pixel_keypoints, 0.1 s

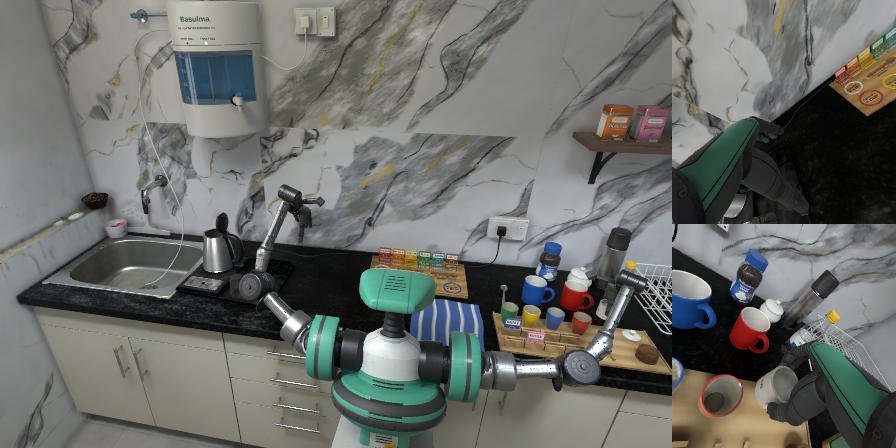R 946 285 1387, 7 85 52, 52 -48 71, 50, tips 15 12 125, 23 77 125, 6 78 125, -9 40 58, -21 40 53. L -118 31 1511, 1 89 45, -20 44 -88, 96, tips 15 12 123, 21 -106 124, 4 -106 125, -13 -107 122, -28 -104 102. Base. Camera 1010, -1 -89 -45

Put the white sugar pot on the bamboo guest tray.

R768568505759616509759601501t501512499i499492499m500496499r500501499l500500499 L467467500 B500500500
